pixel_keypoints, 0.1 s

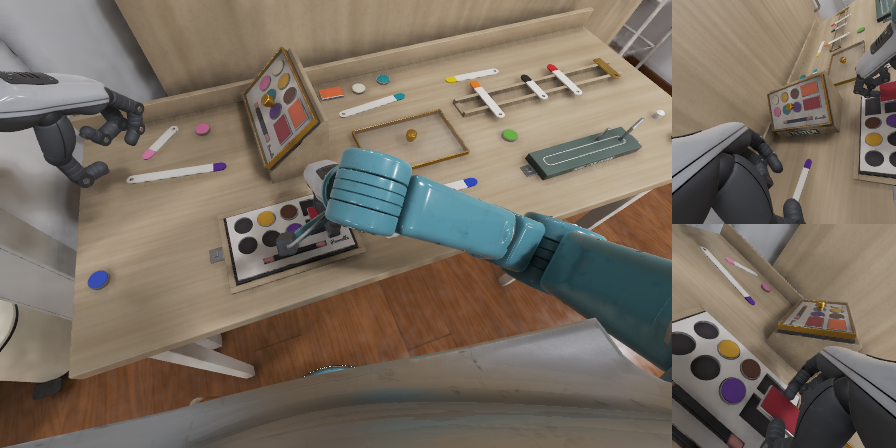R -18 -16 506, 0 49 87, -32 -83 46, 15, tips 17 26 107, 17 66 108, 6 45 63. L -267 -80 391, 0 48 88, -40 80 -44, 21, tips 17 -22 106, 17 -72 108, 6 -43 74. Base. Camera 466, 0 -48 -88

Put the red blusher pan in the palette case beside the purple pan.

R482425525487500527484485513t500505498i501493497m500500501 L207271500273422498298383503t500500500i500500499m500500500
